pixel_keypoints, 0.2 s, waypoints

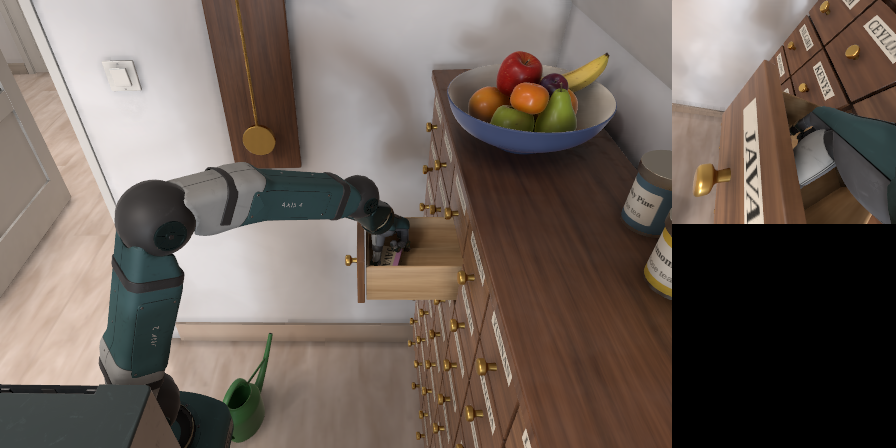R 118 73 1043, 6 84 54, 70 -42 58, 67, tips 15 -9 124, 15 103 125, 6 44 74. Camera 752, -4 -77 -64

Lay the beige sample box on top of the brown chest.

R553477502542563500564537499t500505501i500495501m500500500
